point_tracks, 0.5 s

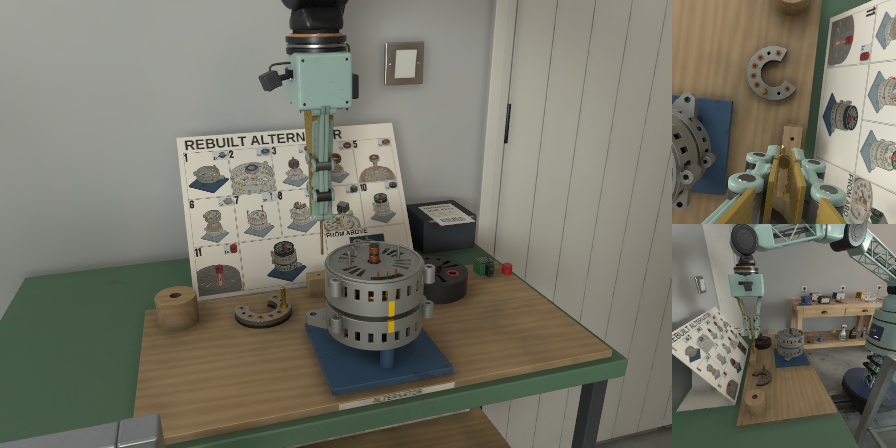R -25 -32 888, 2 93 36, -23 -35 91, 11. Camera 470, -2 -93 -36
0: (317.6, 130.6, 0.845)
1: (321.5, 206.5, 0.875)
2: (317.7, 200.6, 0.902)

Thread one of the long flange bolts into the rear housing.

0: (332.5, 99.1, 0.787)
1: (340.4, 179.8, 0.825)
2: (328.8, 178.2, 0.834)
